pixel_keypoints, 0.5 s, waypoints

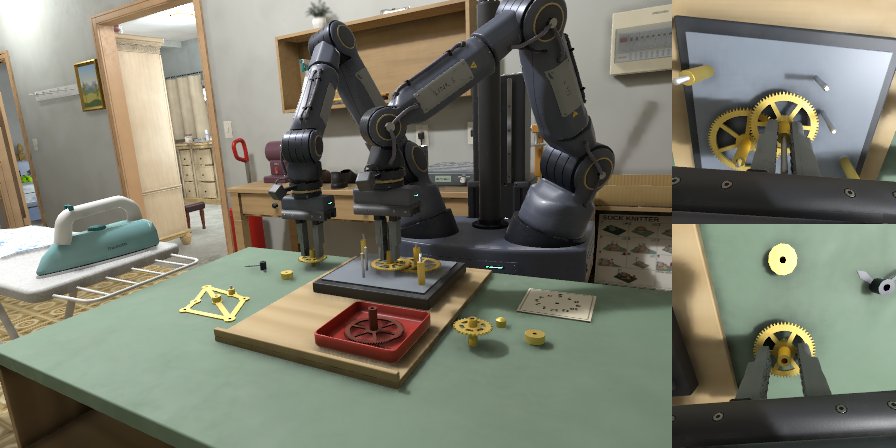R -52 58 1008, 8 97 22, -84 -5 53, 26. L 96 52 841, 8 97 22, -84 -6 53, 11. Base. Camera 311, -8 -97 -22

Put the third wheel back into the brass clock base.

R470457500479539507472538493 L548443500540539504564542495 B500500500
